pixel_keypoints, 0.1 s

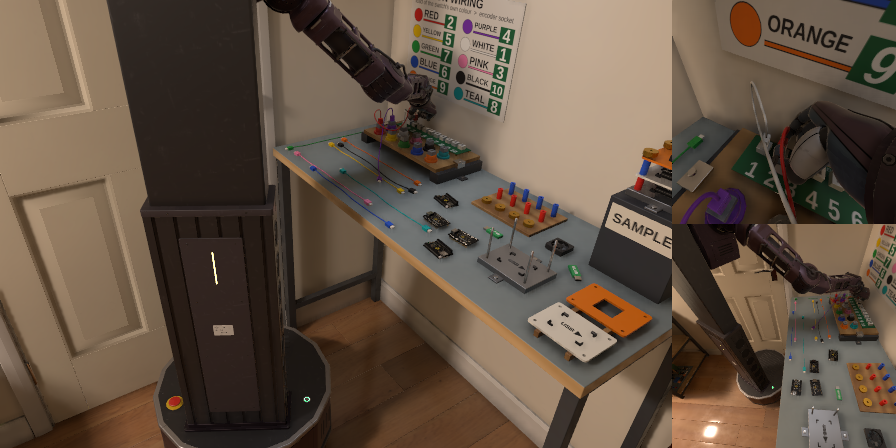R 251 -334 1622, -27 53 81, 83 -30 47, 1, tips 17 30 91, 15 51 93, 6 37 53, -9 36 47, -18 35 42. Base. Camera 1446, 1 -85 -53

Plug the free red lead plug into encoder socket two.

R594304497577343501580342498t502524482i506474479m500500500r500499500l500500500 B500500500
